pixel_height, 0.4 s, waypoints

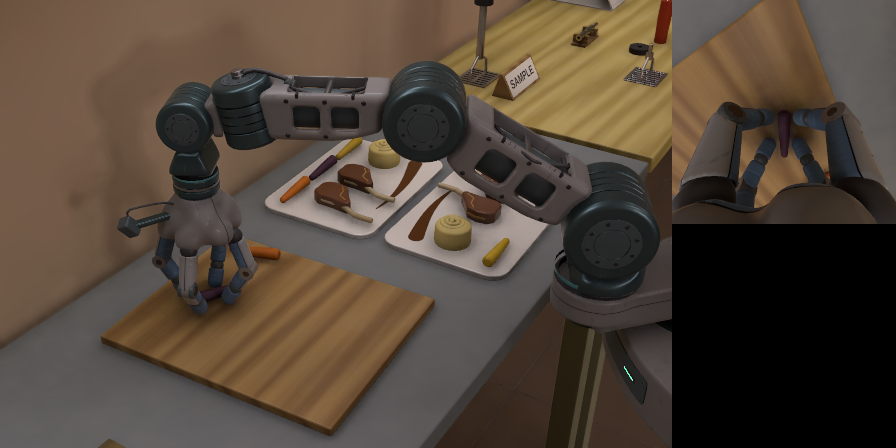R -183 740 1025, 0 100 0, 23 0 97, 40, tips 0 -30 157, 29 0 157, 0 30 157, -30 0 158. Base. Camera 772, 0 53 85, 100 1 0

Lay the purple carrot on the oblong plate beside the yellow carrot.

R206290031500500500490t500506500i495500500m500496500r505500500 B500500500
